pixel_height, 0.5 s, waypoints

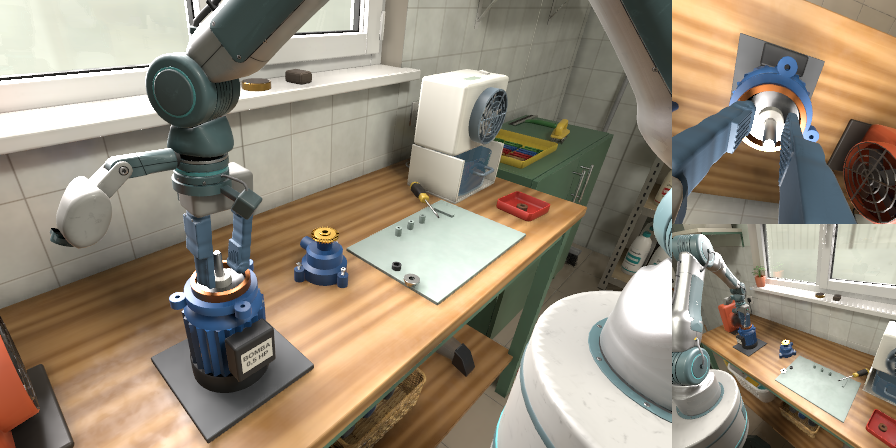R -163 344 445, -5 100 -4, -73 -6 -68, 33. Base. Camera 539, 2 50 86, 100 -3 0

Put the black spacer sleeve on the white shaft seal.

R223229255500500500500 B501500500
